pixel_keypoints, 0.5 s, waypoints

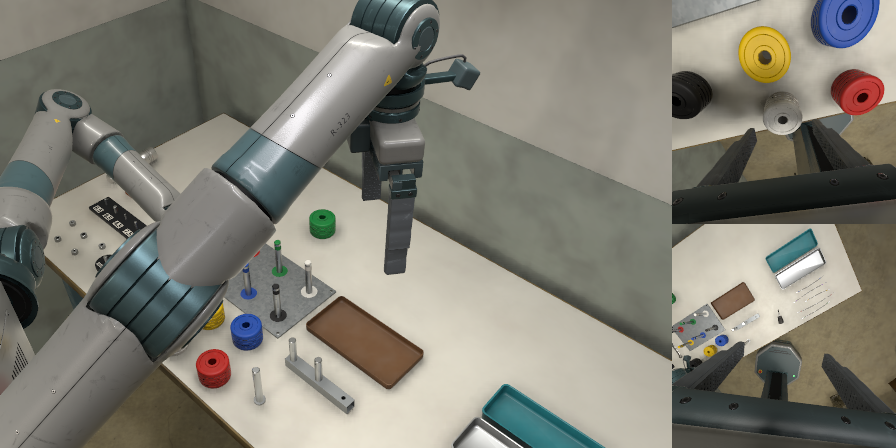R 58 1 823, 0 76 65, 16 65 -75, 128. L -366 213 1438, -24 85 47, 66 50 -56, 92. Camera 1183, 0 -76 -66

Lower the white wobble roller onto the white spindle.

R550380499 L343604526348690527323648524
